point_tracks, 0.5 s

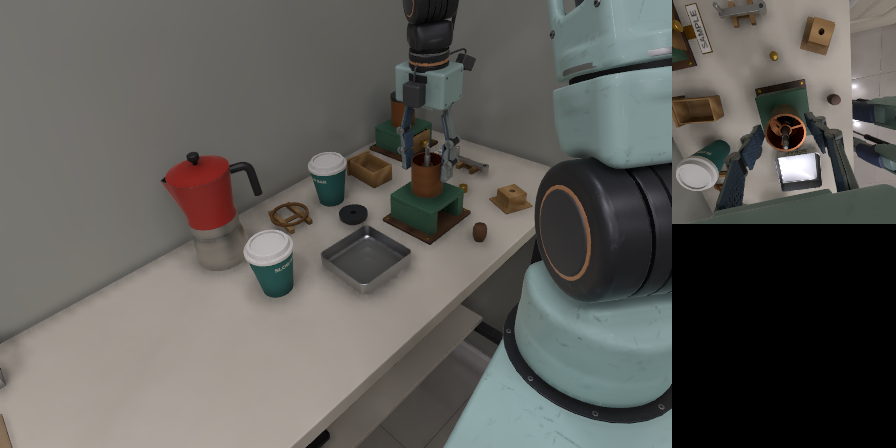R 168 -111 829, 10 80 59, 72 35 -60, 72. Base. Camera 543, -10 -80 -59
0: (427.0, 100.4, 0.758)
1: (405.5, 156.2, 0.856)
2: (447.6, 169.7, 0.801)
base: (0.000, 0.000, 0.000)

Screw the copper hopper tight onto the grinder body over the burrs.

0: (427.1, 100.3, 0.758)
1: (401.3, 166.0, 0.829)
2: (450.8, 159.4, 0.829)
